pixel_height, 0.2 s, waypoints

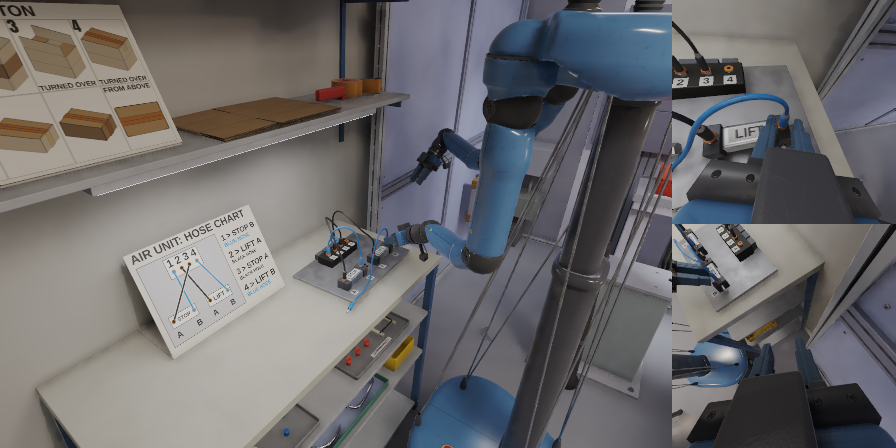R 352 619 1640, -56 77 -31, -48 0 88, 32. L 210 736 1318, -48 53 70, 82 0 57, 24. Base. Camera 810, 0 45 89, 100 0 0

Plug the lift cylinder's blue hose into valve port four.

R415179191499500500500 L393239084500500500508 B500500500
